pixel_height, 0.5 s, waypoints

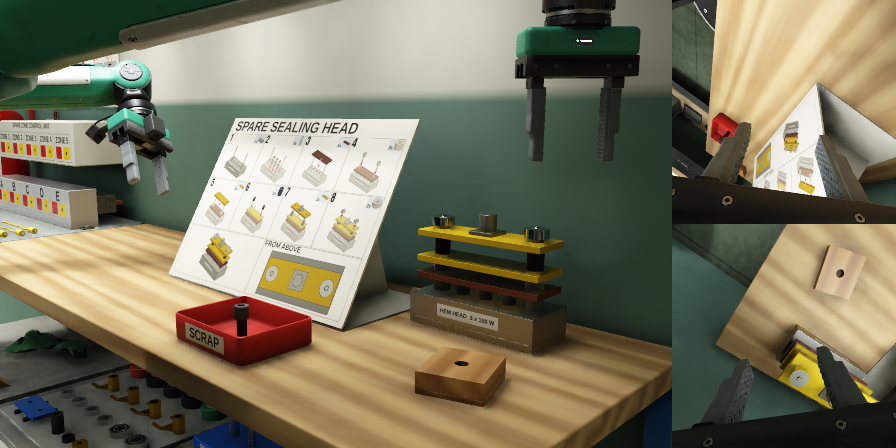R 242 42 703, -1 100 -1, -100 -1 3, 60. L -324 120 1160, 26 80 -54, 49 38 79, 60. Base. Camera 278, 0 17 99, 100 1 0

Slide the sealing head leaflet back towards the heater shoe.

R569148237501501500500 L147180160500500500500 B500500500
